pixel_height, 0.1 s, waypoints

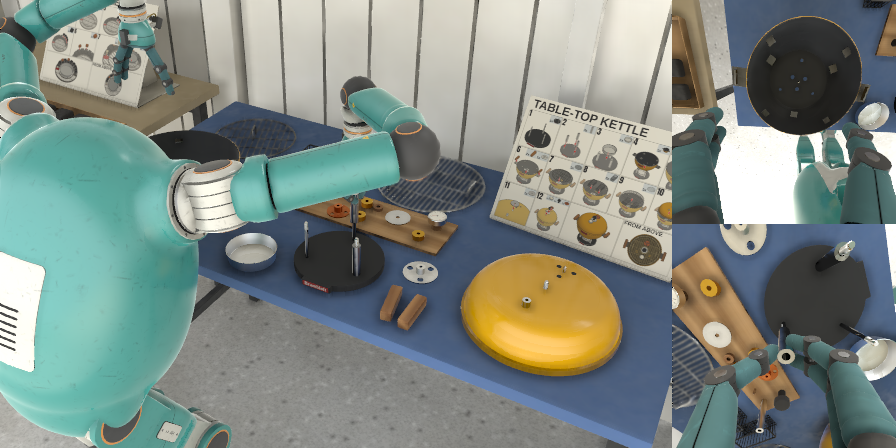R 38 848 1334, -2 100 -2, -81 -3 -59, 6, tips 0 -13 145, 12 10 146, -12 11 146. L -440 676 1547, 0 100 0, 86 0 -51, 126, tips 0 75 145, 12 -74 147, -12 -74 147. Base. Camera 987, 0 57 82, 100 1 0

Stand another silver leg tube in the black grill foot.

R354204114500500500494t500511495i500491496m500491496 L144081311500500500500 B500500500
